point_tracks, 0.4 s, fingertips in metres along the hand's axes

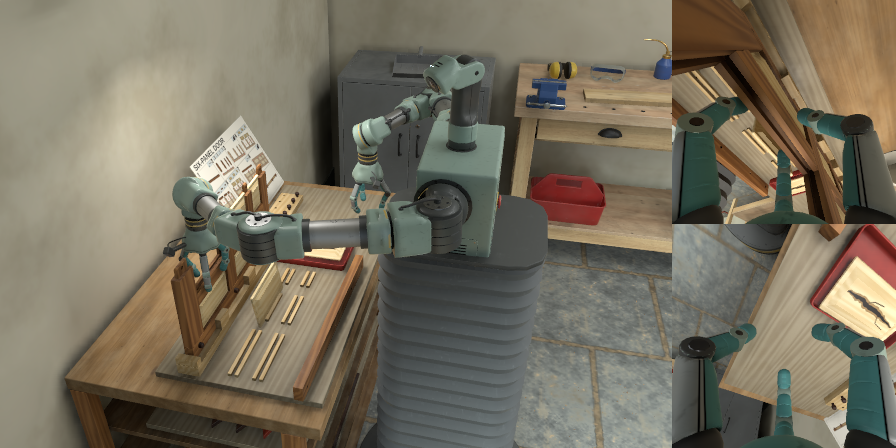R 99 -64 2038, 2 84 53, -97 -12 23, 72, tips 0 -44 147, 38 22 146, -38 22 147. L -332 130 1662, 3 85 53, -96 -12 24, 69, tips 0 26 144, 44 -26 147, -44 -26 146. Base. Camera 2012, -3 -85 -53
0: (366.7, 168.8, 1.974)
1: (380.9, 204.4, 2.027)
2: (352.4, 201.1, 2.049)
3 thumb: (0.000, -0.044, 0.147)
4 index: (0.038, 0.022, 0.146)
5 middle: (-0.038, 0.022, 0.147)
10: (198.8, 234.4, 1.598)
11: (189.4, 271.3, 1.673)
12: (221.3, 276.1, 1.651)
13 thumb: (0.000, 0.026, 0.144)
14 index: (0.044, -0.026, 0.147)
15 middle: (-0.044, -0.026, 0.146)
base: (0.000, 0.000, 0.000)

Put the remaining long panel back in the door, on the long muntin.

0: (366.8, 168.7, 1.973)
1: (380.9, 204.4, 2.027)
2: (352.5, 201.1, 2.048)
5 middle: (-0.038, 0.021, 0.147)
10: (195.9, 205.6, 1.553)
11: (182.5, 244.4, 1.630)
12: (223.2, 250.1, 1.603)
13 thumb: (0.000, 0.048, 0.146)
14 index: (0.048, -0.027, 0.146)
15 middle: (-0.047, -0.027, 0.146)
base: (0.000, 0.000, -0.001)
